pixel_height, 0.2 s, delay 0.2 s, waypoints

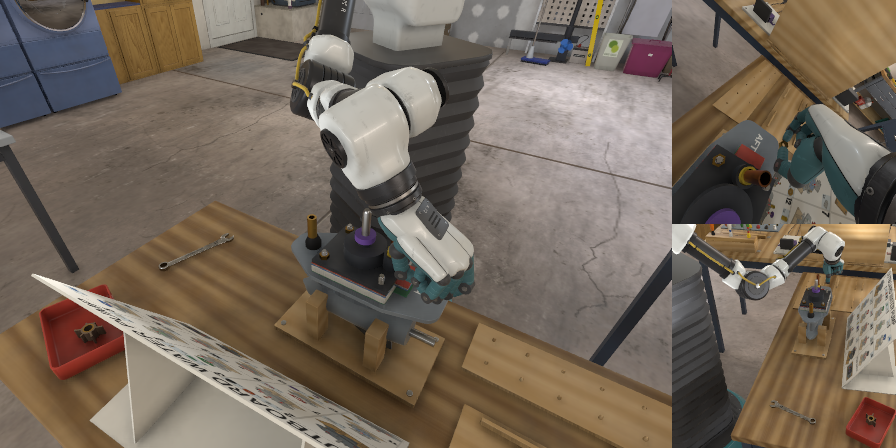R 117 355 324, -4 100 2, 87 5 -49, 2, tips 17 34 106, 18 59 107, 7 45 64, -10 42 57, -22 41 52. Base. Camera 562, 1 61 79, 100 -1 0

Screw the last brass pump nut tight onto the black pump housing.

R387276211501432496498t500503499i500497499m500500500r500500500l501499500 B500500500
